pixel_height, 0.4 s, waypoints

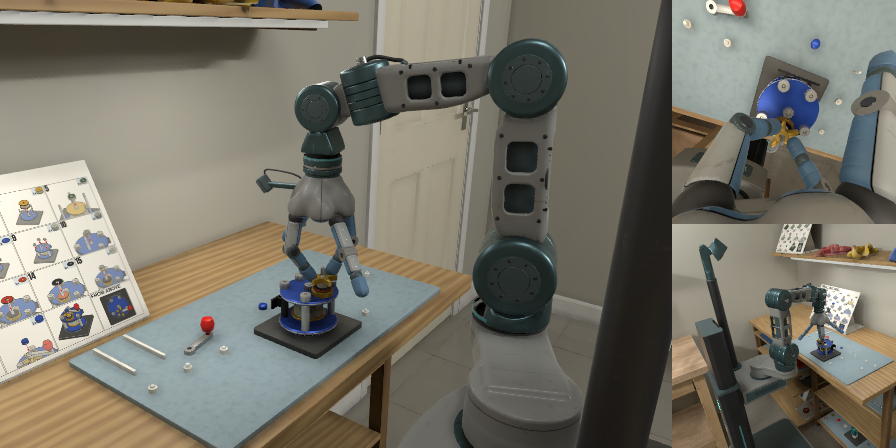R -15 379 880, 0 100 0, 87 0 50, 18, tips 0 -18 158, 124 0 138, 0 19 158, -124 0 138. Base. Camera 507, 1 32 95, 100 -2 0

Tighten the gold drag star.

R307247166500491500521t500489500i500500500m500511500r500500500 B500500500
